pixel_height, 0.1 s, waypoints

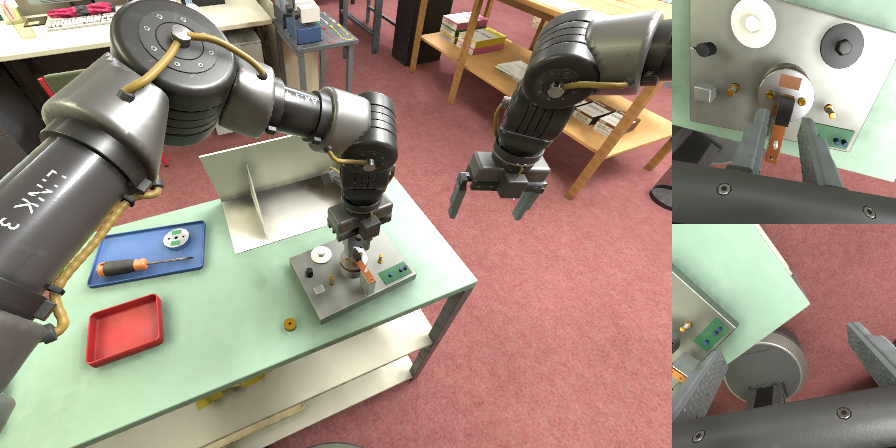R 280 446 418, 0 100 0, 100 0 -4, 110. L 43 531 400, 0 100 0, 89 0 46, 28. Base. Camera 649, 0 76 66, 100 0 0

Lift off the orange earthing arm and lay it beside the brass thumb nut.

R485211203500500500500 L356250104 B500500501
